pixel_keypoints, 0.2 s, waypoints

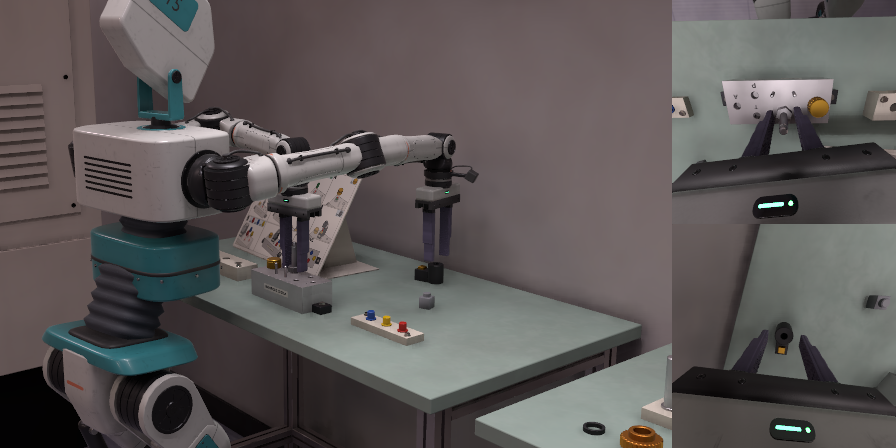R 242 70 2279, 0 98 21, -61 17 -77, 58. L -93 92 2156, 0 98 22, -73 -15 67, 37. Base. Camera 1462, 0 -98 -22

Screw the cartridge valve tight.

R600469500607537500590547500 L458483500446559494470560506 B500500500
